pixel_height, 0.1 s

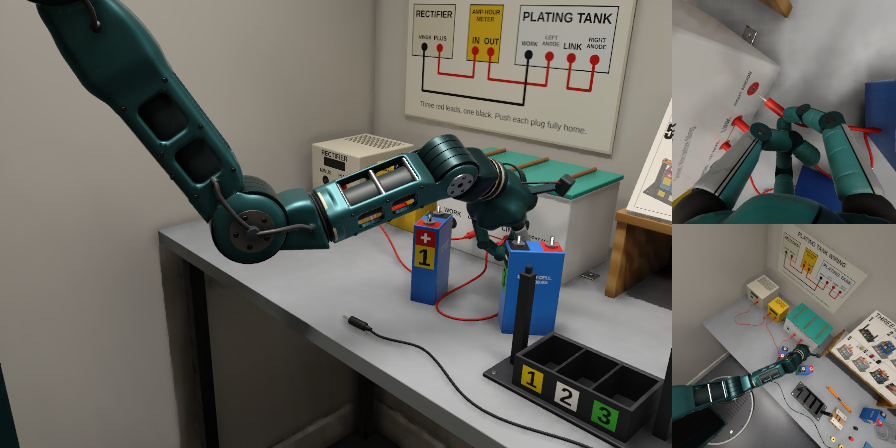R 282 376 855, 41 88 25, -64 47 -60, 14, tips 0 30 106, 7 4 149, -7 4 149. Base. Camera 437, 0 35 94, 100 0 0

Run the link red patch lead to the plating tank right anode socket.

R518255062500500500506t500500499i483490487m518490486 B500500500
